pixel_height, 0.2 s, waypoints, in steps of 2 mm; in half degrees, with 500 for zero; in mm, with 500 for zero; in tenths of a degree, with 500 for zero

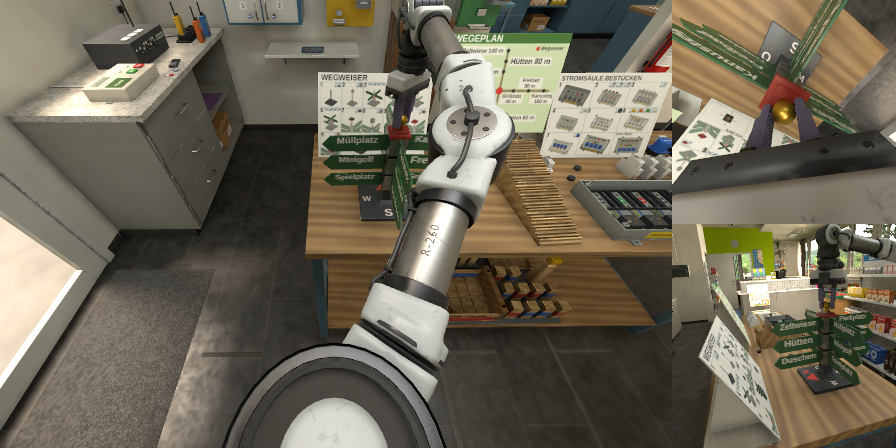R 169 348 647, 0 100 0, -72 0 -70, 29. Base. Camera 1463, 0 76 65, 100 0 0

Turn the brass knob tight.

R401119558501536500471 B500500500
